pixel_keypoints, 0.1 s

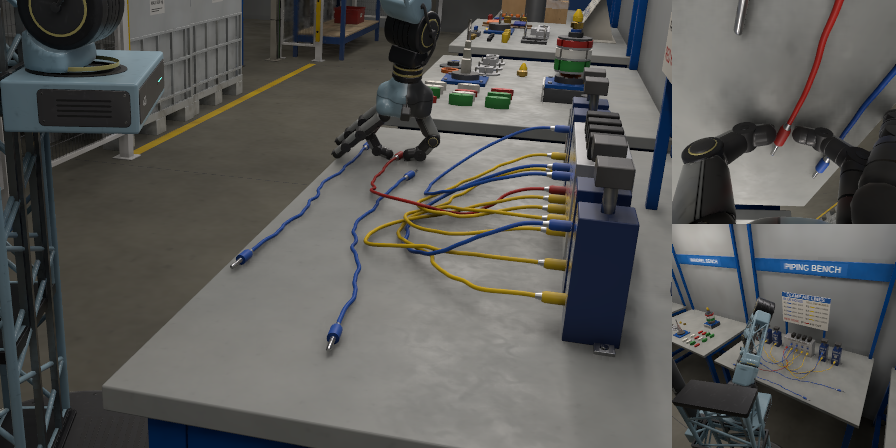R 129 -138 1762, -6 86 51, -99 -11 6, 19, tips 0 -22 158, 30 125 157, 0 20 160, -30 125 157. Base. Camera 1293, 4 -94 -33

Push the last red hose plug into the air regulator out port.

R566321500568402500552400500t500499500i500500500m500499500r500500500 B500500500
